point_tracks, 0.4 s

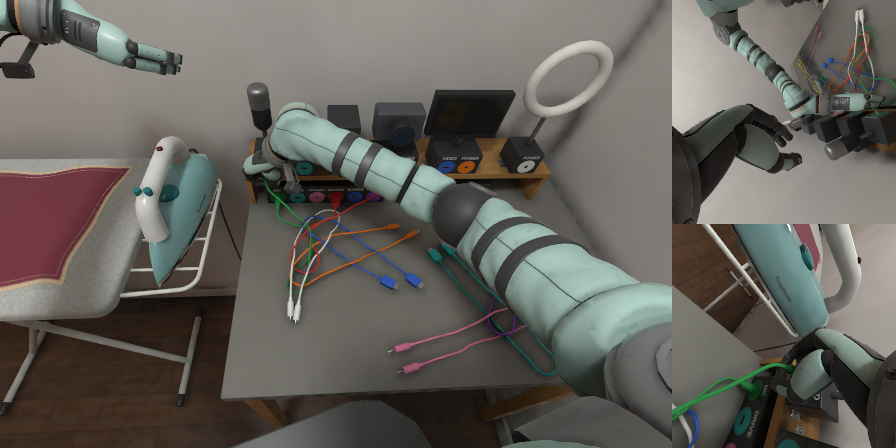R -148 -83 687, 6 39 92, -98 -15 12, 0, tips 15 33 90, 16 41 90, 5 38 53. L -244 -232 456, 43 -23 87, -85 -44 30, 20, tips 13 -23 105, 18 -55 105, 4 -56 105. Base. Head -19 46. Camera 606, 3 -61 -79
0: (248.9, 150.5, 0.577)
1: (270.3, 184.8, 0.685)
2: (261.4, 183.6, 0.688)
3: (0.015, 0.033, 0.090)
4: (0.016, 0.041, 0.090)
5: (0.005, 0.038, 0.053)
10: (65.1, 35.9, 0.351)
11: (154.1, 55.6, 0.462)
12: (173.4, 63.6, 0.450)
13: (0.013, -0.023, 0.105)
14: (0.018, -0.055, 0.105)
15: (0.004, -0.056, 0.105)
base: (0.000, 0.000, 0.000)
head: (-0.332, 0.811)

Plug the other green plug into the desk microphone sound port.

0: (248.7, 151.3, 0.574)
1: (270.3, 185.7, 0.683)
2: (261.2, 184.4, 0.686)
3: (0.015, 0.035, 0.090)
4: (0.016, 0.040, 0.090)
5: (0.005, 0.037, 0.056)
10: (64.3, 35.9, 0.350)
11: (153.6, 55.5, 0.461)
12: (173.0, 63.6, 0.449)
14: (0.018, -0.056, 0.106)
